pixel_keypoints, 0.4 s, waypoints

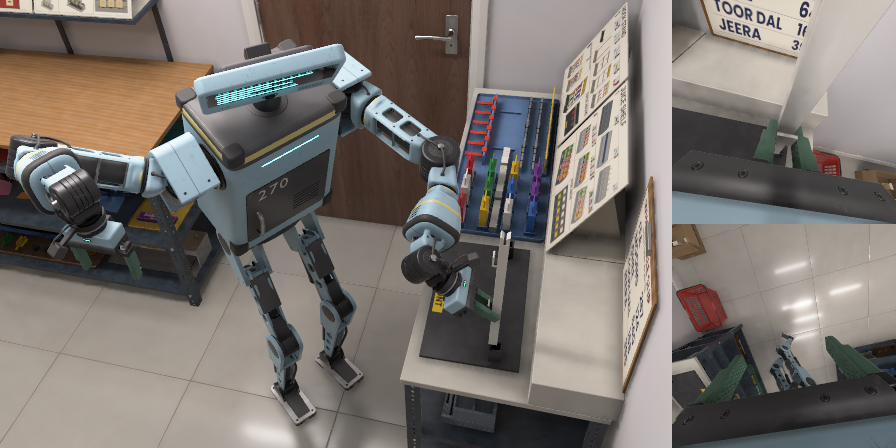R -464 90 1419, 9 71 70, -95 -15 27, 110. L 359 199 1561, 82 52 24, -25 70 -67, 20. Base. Camera 1448, -10 -71 -70

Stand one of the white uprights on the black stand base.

R256502500 L617596497658641502659630493 B500500500
